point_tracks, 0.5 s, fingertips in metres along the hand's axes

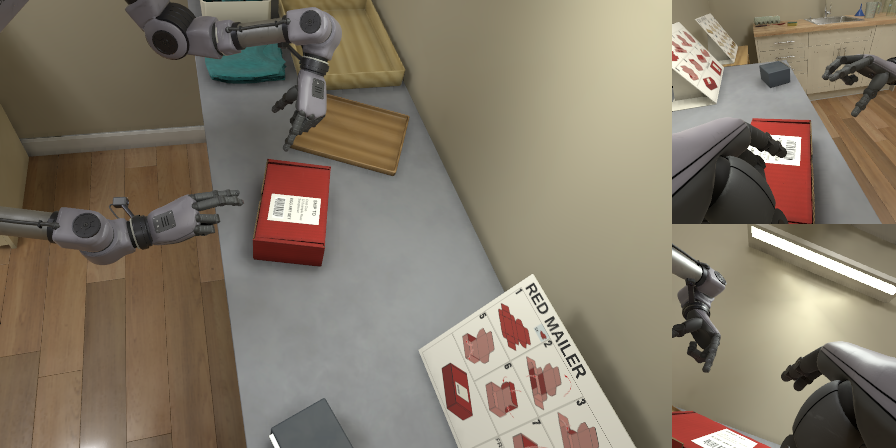R -236 -24 1012, 65 1 76, 68 -45 -58, 96, tips 15 -12 123, 26 105 124, 5 106 126, -11 40 66, -27 38 59. L -119 -219 1140, -59 55 59, -34 -83 43, 72, tips 15 12 123, 26 -105 124, 5 -44 74, -11 -40 66, -27 -38 60. Base. Camera 986, 12 -58 -80
0: (163.4, 209.1, 0.921)
1: (202.5, 223.9, 1.046)
2: (234.0, 197.4, 0.978)
3 thumb: (0.015, -0.012, 0.123)
4 index: (0.026, 0.105, 0.124)
5 middle: (0.005, 0.106, 0.126)
6 ring: (-0.011, 0.040, 0.066)
7 little: (-0.027, 0.038, 0.059)
10: (312.4, 89.2, 1.069)
11: (276.5, 111.6, 1.160)
12: (288.4, 141.9, 1.120)
13 thumb: (0.015, 0.012, 0.123)
14 index: (0.026, -0.105, 0.124)
15 middle: (0.005, -0.044, 0.074)
16 ring: (-0.011, -0.040, 0.066)
17 little: (-0.027, -0.038, 0.060)
base: (0.000, 0.000, 0.000)

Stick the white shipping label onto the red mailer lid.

0: (163.5, 209.1, 0.921)
1: (202.5, 223.9, 1.046)
2: (234.0, 197.4, 0.978)
4 index: (0.026, 0.105, 0.125)
5 middle: (0.005, 0.107, 0.126)
10: (313.5, 83.5, 1.071)
11: (277.7, 106.1, 1.162)
12: (289.5, 136.4, 1.122)
13 thumb: (0.015, 0.012, 0.124)
14 index: (0.026, -0.106, 0.124)
